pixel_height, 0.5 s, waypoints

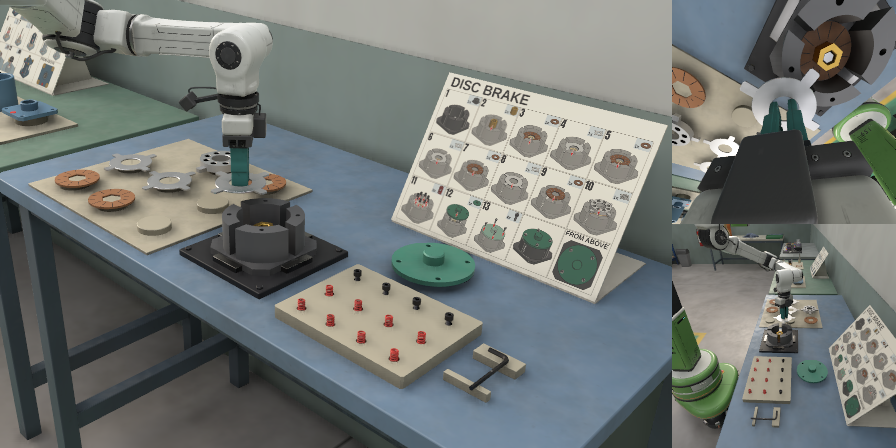R -154 531 1283, 0 100 0, 3 0 -100, 13. Base. Camera 641, 1 43 90, 100 -3 0

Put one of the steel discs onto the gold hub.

R262202094500500500503 B500500500
